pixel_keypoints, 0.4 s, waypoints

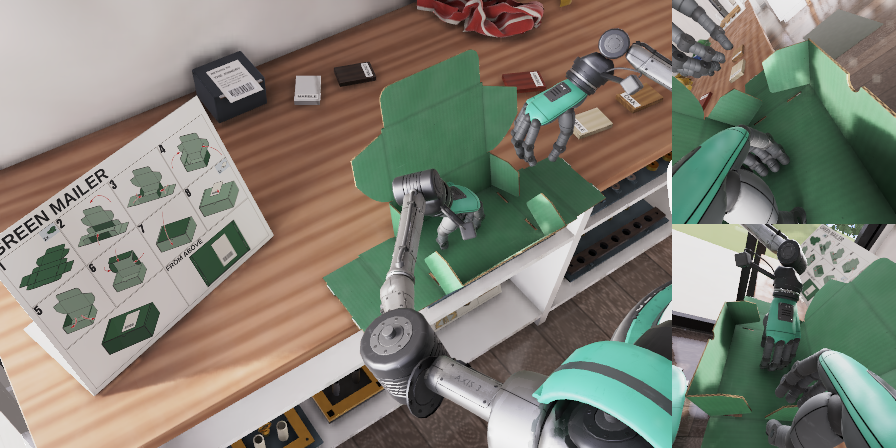R 373 -122 1299, 2 81 59, -98 14 -16, 26, tips 15 28 124, 21 68 125, 4 70 125, -13 70 122, -28 72 109. L 224 21 1333, 1 62 79, -79 49 -37, 50, tips 15 -16 124, 21 -81 126, 4 -81 125, -13 -82 121, -28 -85 109. Base. Camera 1924, -1 -62 -78

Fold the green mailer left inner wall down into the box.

R695311501695388513674403505t500497501i500501500m500499500r500500500l500500500 L625461508602538506631508507t500503500i500500500m500500500r500500500 B500500500
